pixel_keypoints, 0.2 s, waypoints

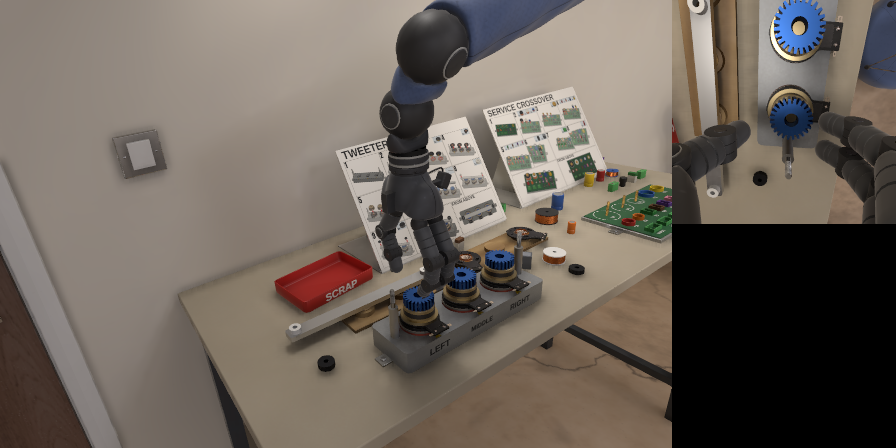R 128 79 736, 10 91 41, 52 30 -80, 65, tips 0 -45 177, 15 43 178, -15 43 178. Base. Camera 1382, -11 -91 -40

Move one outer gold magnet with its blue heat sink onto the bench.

R577506520562586519598619515t500500500i500500500m500500500 B500500500
